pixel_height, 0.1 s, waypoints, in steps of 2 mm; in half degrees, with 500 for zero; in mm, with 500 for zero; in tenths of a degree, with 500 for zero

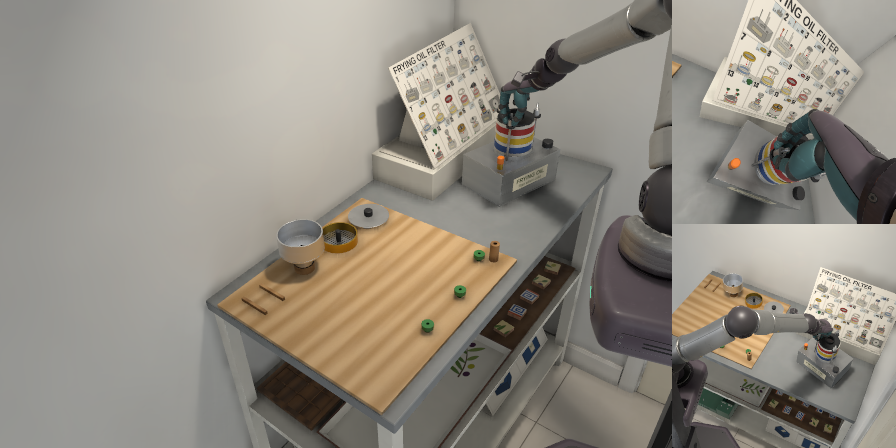R 401 679 1346, -2 100 6, -47 -7 88, 8, tips 15 33 124, 24 55 126, 6 57 125, -10 43 56, -22 42 51. Base. Camera 1769, -5 59 81, 100 8 0

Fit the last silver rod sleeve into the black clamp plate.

R510119544500500500517t500491500i500513500m500511500r500499502l501500501 B500500500
